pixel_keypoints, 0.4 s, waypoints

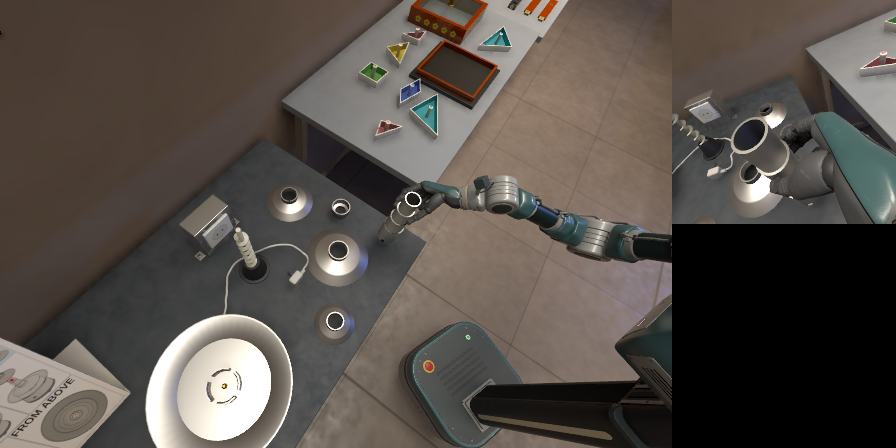R 182 -28 819, -74 62 26, -46 -75 46, 40, tips 11 26 127, 24 78 127, 3 82 128, -10 40 67, -22 39 60. Base. Camera 898, 8 -46 -88

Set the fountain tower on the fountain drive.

R635373315593441325581420321t503535489i499482496m500481495r500500499l500500500
